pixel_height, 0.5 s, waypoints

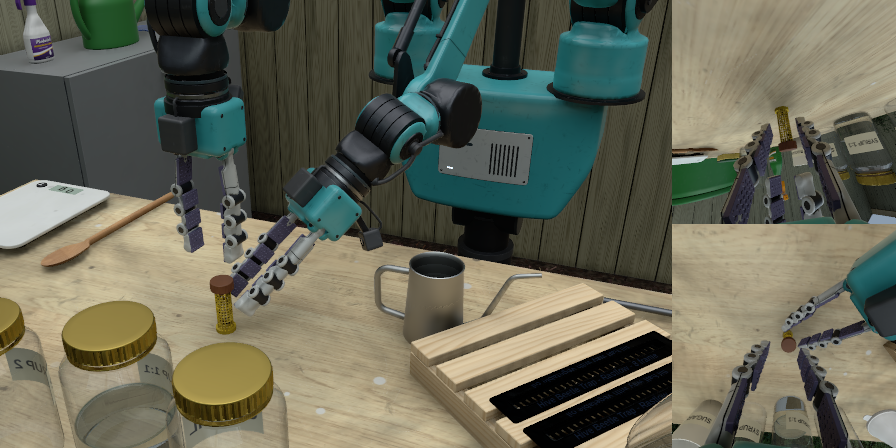R -144 341 670, 0 100 0, 88 0 -48, 44. L -112 411 675, -68 66 -33, 44 0 -90, 37. Camera 459, -1 44 90, 100 1 0

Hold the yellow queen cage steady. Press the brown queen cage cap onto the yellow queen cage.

R175170188500500500500 L279250088500500500500
